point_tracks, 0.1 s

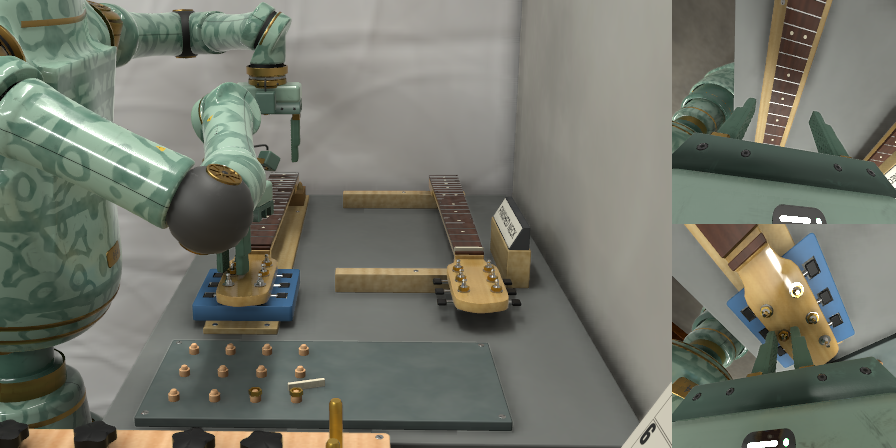R -145 56 1252, 1 96 29, 92 11 -37, 20. L -114 -119 1531, 1 96 29, 100 0 -3, 75. Base. Camera 469, -1 -96 -29
0: (228.1, 180.0, 1.216)
1: (219.4, 261.3, 1.259)
2: (244.4, 264.8, 1.244)
10: (266.6, 83.4, 1.496)
11: (296.4, 153.4, 1.530)
12: (241.1, 153.4, 1.533)
base: (0.000, 0.000, 0.000)

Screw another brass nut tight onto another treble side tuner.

0: (228.6, 179.7, 1.216)
1: (218.2, 262.3, 1.253)
2: (246.2, 263.0, 1.250)
10: (266.6, 83.4, 1.496)
11: (296.4, 153.4, 1.530)
12: (241.1, 153.5, 1.533)
